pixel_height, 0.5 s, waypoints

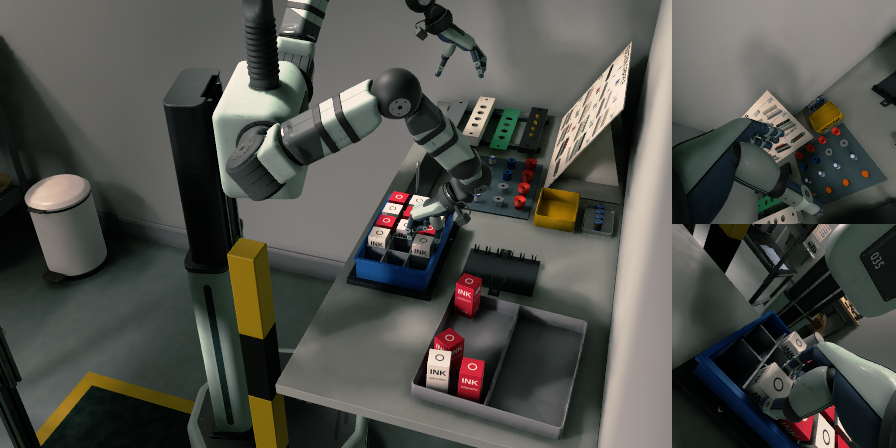R 159 989 1306, -2 100 -2, -94 -1 35, 23, tips 13 15 105, 13 62 105, 6 38 52, -9 36 46. L 264 732 1611, 0 100 0, -100 0 10, 81, tips 13 10 103, 18 -89 104, 3 -89 105, -11 -90 102. Base. Camera 1076, -2 58 81, 100 3 0

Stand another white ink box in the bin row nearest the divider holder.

R422241084500500500502t500499500i500502500m500500500r500500500 L459072344 B500500500
